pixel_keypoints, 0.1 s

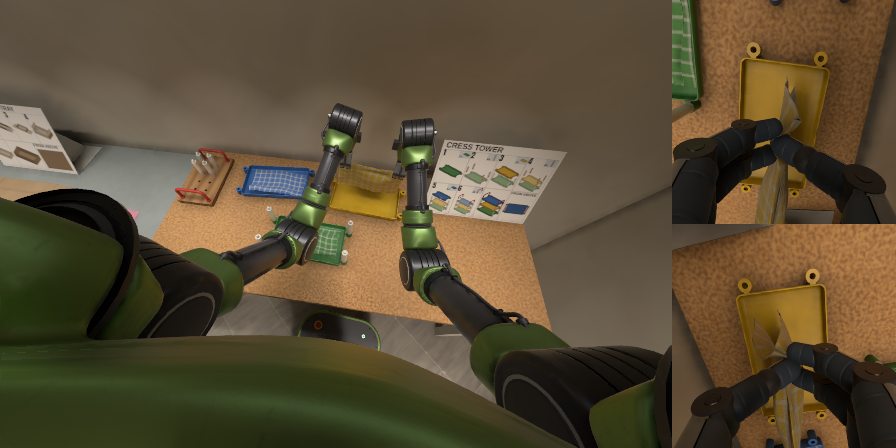R 224 -186 804, 0 46 89, -26 86 -45, 0, tips 0 4 141, 12 11 144, -12 11 146. L 39 -228 822, 0 46 89, 19 -87 45, 0, tips 0 0 140, 12 -10 144, -12 -12 143. Base. Camera 845, 0 -46 -89

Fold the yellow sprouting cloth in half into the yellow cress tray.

R569383529560417525559423526t500521485i500482492m500475487 L511366527510402524509408524t500482487i500518491m500516493 B500500500
